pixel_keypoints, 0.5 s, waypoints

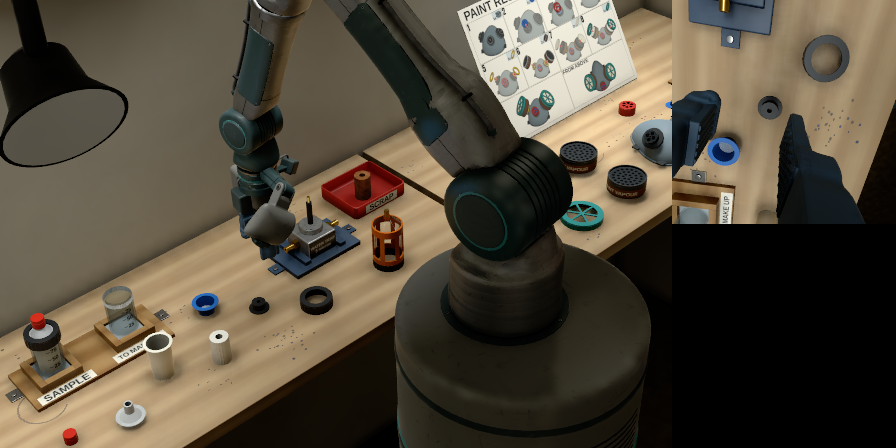R -114 42 1877, 7 79 61, 53 49 -69, 50. Base. Camera 1279, -6 -80 -60

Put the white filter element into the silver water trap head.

R373573457371641459392676458
